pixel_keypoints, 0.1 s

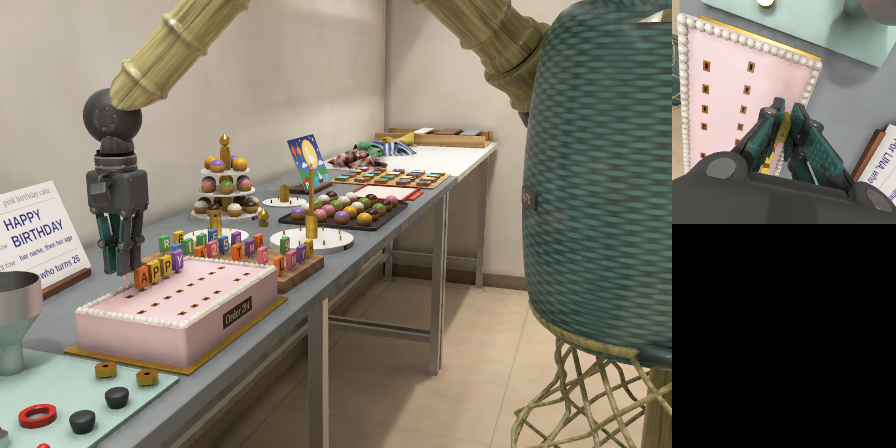R -345 59 1103, -1 97 24, -94 -9 33, 11. Base. Camera 447, 0 -97 -23

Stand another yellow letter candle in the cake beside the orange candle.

R284457505294566506284564503 B500500500
